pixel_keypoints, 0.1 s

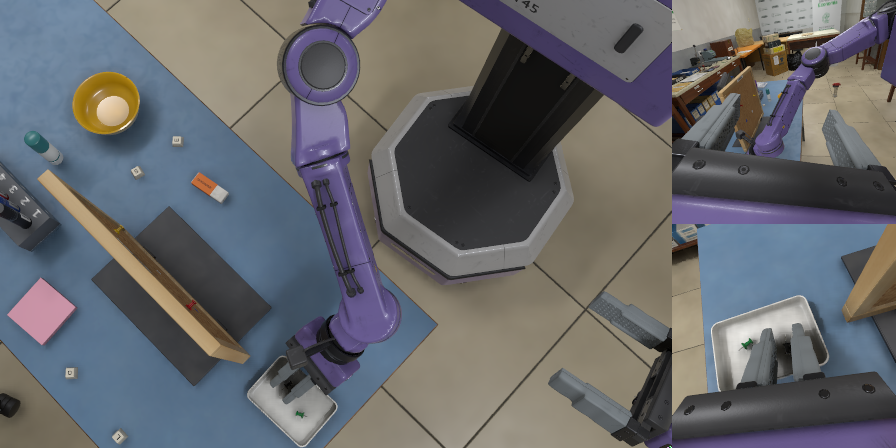R -75 247 1037, -59 60 54, -63 -76 17, 20. L 252 120 687, -81 -55 20, 57 -66 49, 94. Camera 1871, 1 -23 -97

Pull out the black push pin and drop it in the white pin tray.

R496681500 L853784500
